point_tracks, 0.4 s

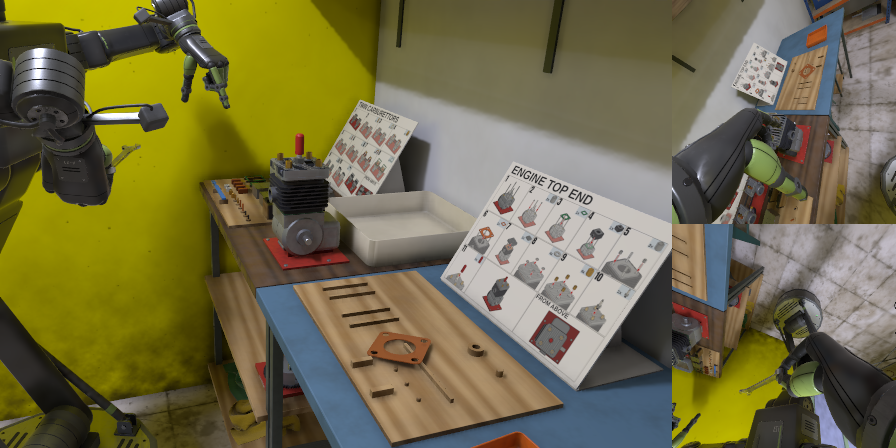R -321 -78 808, -15 -21 97, -11 97 20, 0, tips 14 44 123, 17 53 125, 7 45 63, -10 43 55, -22 42 51. L -287 -271 1266, -5 93 36, -87 -21 44, 72, tips 15 12 123, 15 -105 124, 6 -44 75, -10 -40 66, -21 -39 60. Base. Camera 559, 4 -94 -35
0: (81.9, 179.5, 0.692)
1: (105.8, 160.5, 0.806)
2: (105.4, 174.7, 0.810)
3: (0.014, 0.044, 0.123)
4: (0.017, 0.053, 0.125)
5: (0.007, 0.045, 0.063)
6: (-0.010, 0.043, 0.055)
7: (-0.022, 0.042, 0.051)
10: (202.4, 42.2, 1.223)
11: (188.6, 97.0, 1.286)
12: (220.8, 101.9, 1.245)
13: (0.015, 0.012, 0.123)
14: (0.015, -0.105, 0.124)
15: (0.006, -0.044, 0.075)
16: (-0.010, -0.040, 0.066)
17: (-0.021, -0.039, 0.060)
base: (0.000, 0.000, 0.000)

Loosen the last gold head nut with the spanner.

0: (84.0, 181.0, 0.692)
1: (107.5, 161.5, 0.806)
2: (107.1, 175.8, 0.810)
3: (0.023, 0.076, 0.105)
4: (0.022, 0.026, 0.110)
5: (0.007, 0.045, 0.062)
10: (203.6, 42.7, 1.222)
11: (189.7, 97.4, 1.285)
12: (221.9, 102.4, 1.244)
14: (0.015, -0.106, 0.124)
15: (0.006, -0.043, 0.075)
17: (-0.021, -0.039, 0.061)
base: (0.000, 0.000, -0.002)
